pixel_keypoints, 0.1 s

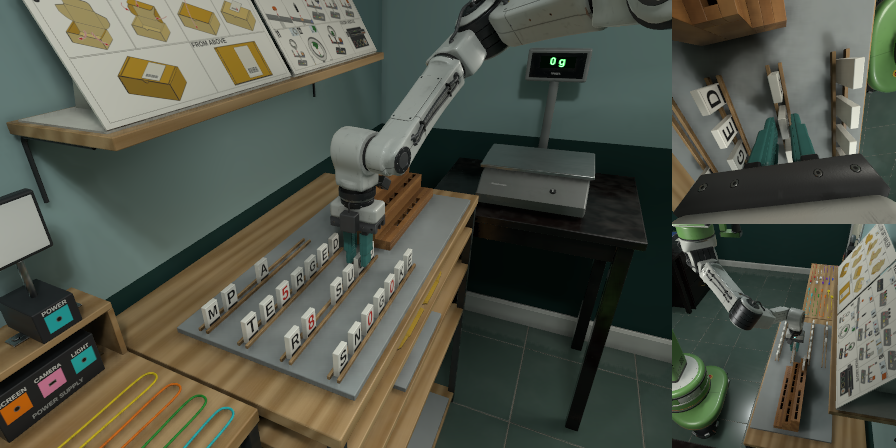R 45 66 884, 4 89 46, 89 18 -43, 21. Base. Camera 520, -4 -89 -46

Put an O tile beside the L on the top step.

R520467500517546495526549505 B500500500
